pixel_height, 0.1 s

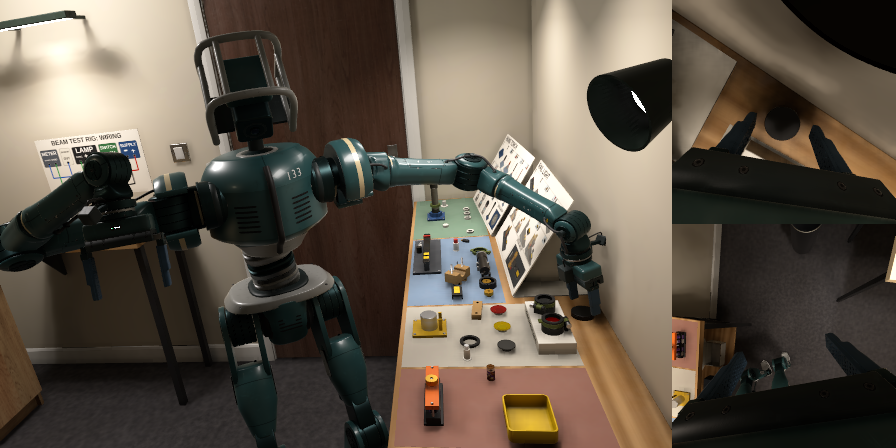R -414 360 821, 5 96 -28, -98 0 -18, 110. L 516 684 1122, 17 98 3, 18 0 -98, 74. Base. Camera 723, -5 34 94, 99 14 0

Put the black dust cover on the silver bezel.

L582305028500500500500 B500500500
